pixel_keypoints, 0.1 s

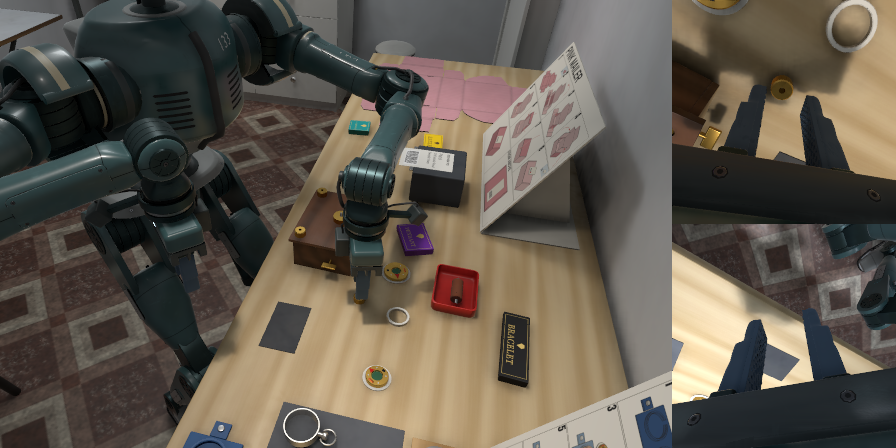R -217 73 714, -2 77 64, -52 -55 65, 31. L 42 101 829, -2 77 63, 4 63 -77, 30. Base. Camera 646, 2 -77 -63

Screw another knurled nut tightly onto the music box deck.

R335476500 L528509507525607506523575506 B500500500
